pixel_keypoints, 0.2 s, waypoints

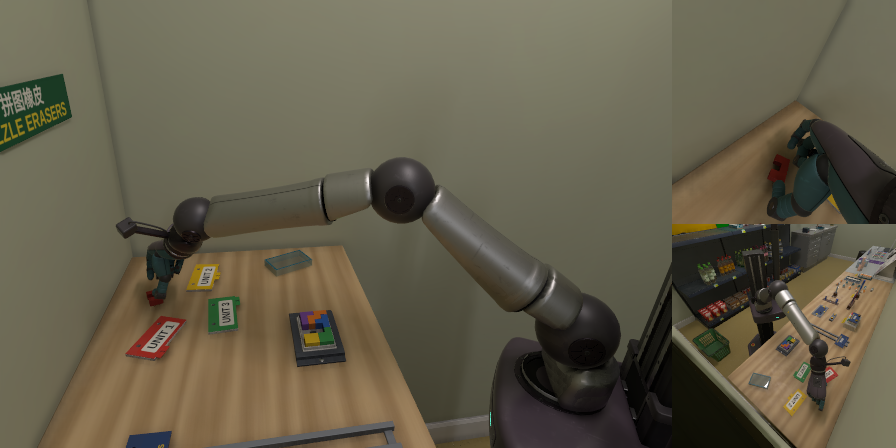R -372 132 856, -31 91 28, -51 -41 76, 30, tips 16 16 107, 16 78 108, 6 43 74, -10 40 66, -22 39 60. Base. Camera 512, 4 -91 -41

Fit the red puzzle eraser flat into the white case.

R330522512321612509316590513t500501500i500499500m500500499r500500499l500500500 B500500500
